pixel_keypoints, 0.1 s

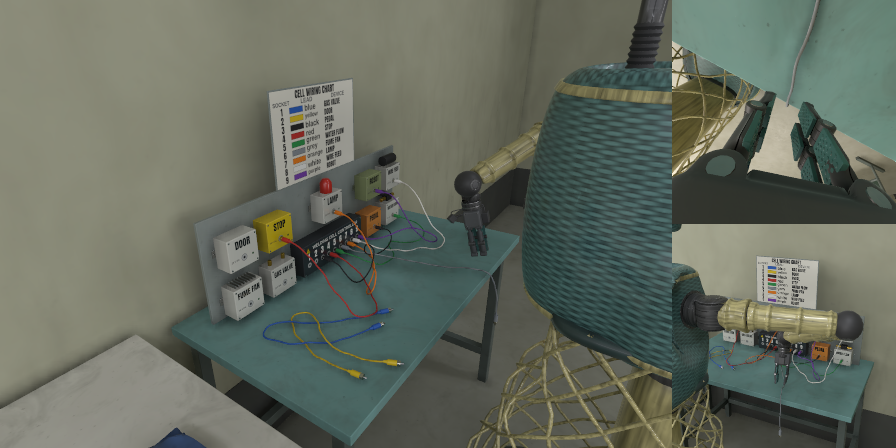R 492 84 1473, 25 94 25, 42 -34 84, 32. Base. Camera 775, -3 -92 -40

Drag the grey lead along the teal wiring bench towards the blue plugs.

R641495499648548499650539499
